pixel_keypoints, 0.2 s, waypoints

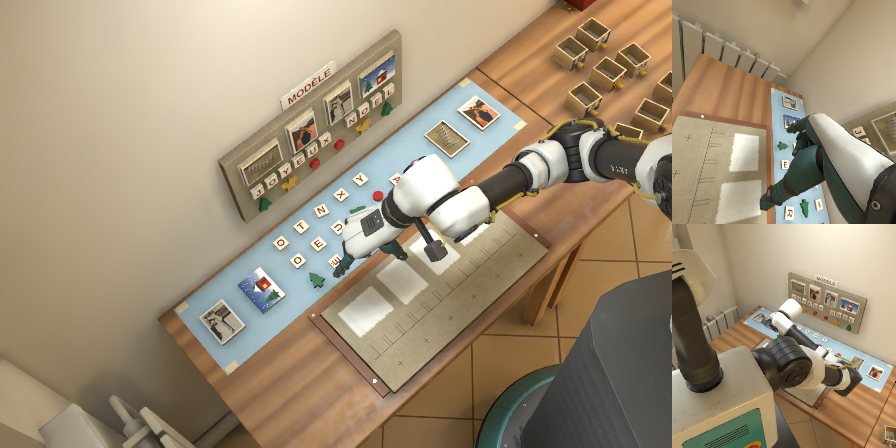R 58 69 1278, 8 47 88, -97 25 -5, 72, tips 15 -12 123, 15 105 124, 6 44 74, -10 40 66, -21 39 60. Base. Camera 1298, -8 -47 -88

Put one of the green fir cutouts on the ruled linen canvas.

R530511500557549500509568500t500500500i500500500m500500500r500499501l500499501 B496493562
